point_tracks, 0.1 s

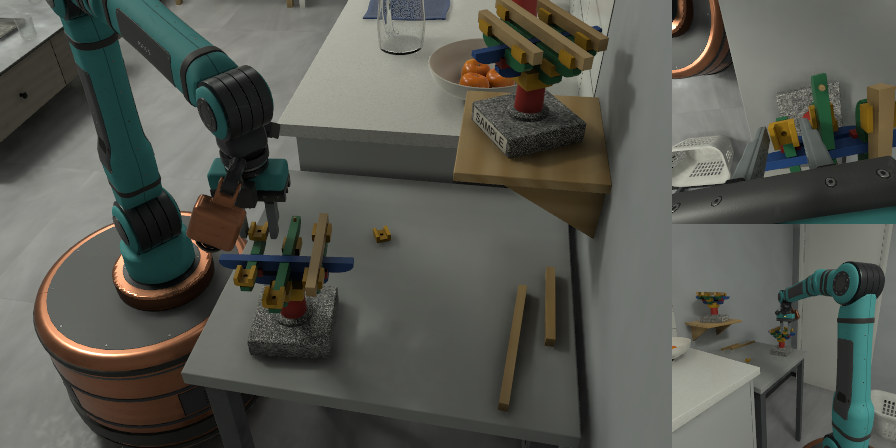R -121 8 1001, 7 76 64, 99 3 -13, 37. Base. Camera 805, -7 -77 -64
0: (246.1, 165.4, 0.924)
1: (240.2, 227.8, 1.005)
2: (275.8, 228.8, 0.998)
base: (0.000, 0.000, 0.000)

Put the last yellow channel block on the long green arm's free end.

0: (244.6, 159.3, 0.916)
1: (238.9, 222.7, 0.997)
2: (274.8, 223.7, 0.989)
